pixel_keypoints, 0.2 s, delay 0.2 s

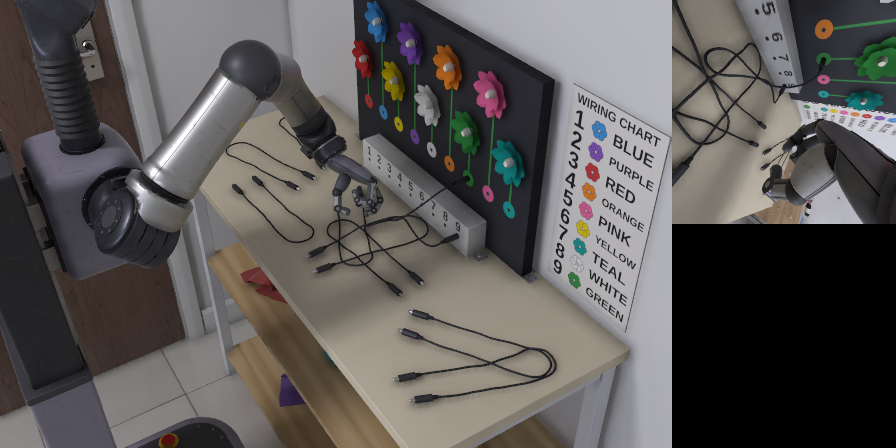R 38 -12 1467, -4 100 0, 100 4 2, 13, tips 14 21 90, 14 57 92, 5 36 62, -9 34 55. Base. Camera 1013, -6 -79 -62

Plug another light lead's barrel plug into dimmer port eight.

R522414495491501511508512497t500500500i500500500m500500500r500500500 B500500500
